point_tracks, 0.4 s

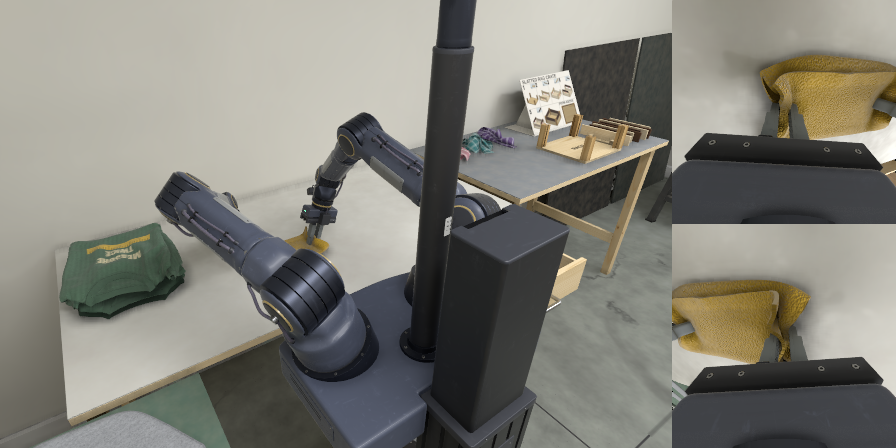R -77 56 1406, -24 91 33, 80 0 59, 14. L -252 115 1312, 29 73 62, 79 -55 28, 13. Base. Camera 1589, -3 -86 -50
0: (320.0, 206.3, 1.367)
1: (307.4, 239.9, 1.396)
2: (315.9, 239.7, 1.416)
10: (237.1, 232.4, 1.237)
11: (258.3, 257.1, 1.316)
12: (249.2, 263.2, 1.307)
base: (0.000, 0.000, 0.000)

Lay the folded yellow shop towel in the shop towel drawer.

0: (319.5, 207.1, 1.365)
1: (308.0, 240.7, 1.397)
2: (314.4, 240.5, 1.412)
10: (237.8, 232.7, 1.239)
11: (258.2, 257.9, 1.317)
12: (250.6, 263.0, 1.309)
